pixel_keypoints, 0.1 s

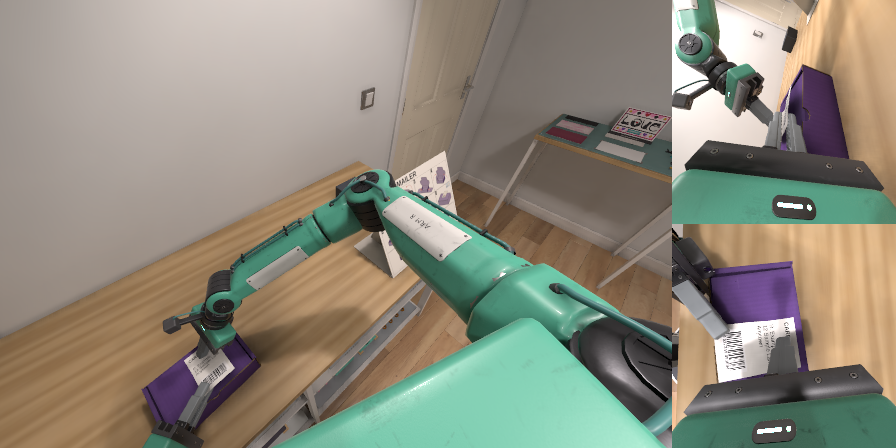R -328 314 631, -43 81 39, -73 -57 38, 0. L -292 370 571, 22 -63 75, 13 78 61, 8. Base. Head -23 45. Camera 749, 0 -71 -70

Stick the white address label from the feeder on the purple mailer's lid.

R379641506370694506366685506 L330850497371751501365741494 B500500500 E501500
